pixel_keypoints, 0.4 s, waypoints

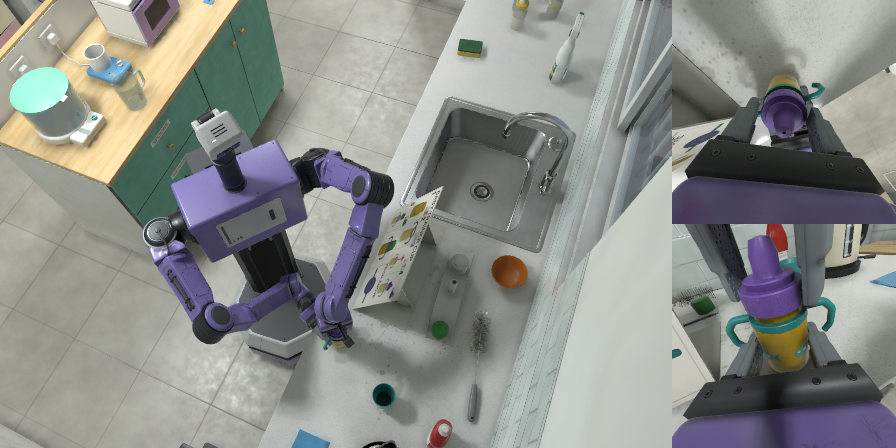R 3 346 1730, 69 70 -17, -72 64 -28, 60. L 2 318 1668, 7 46 89, -95 30 -8, 68. Base. Camera 1735, -6 -45 -89

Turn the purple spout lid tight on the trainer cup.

R474621500508651499492674501 L497636499497675490502634509 B500500500
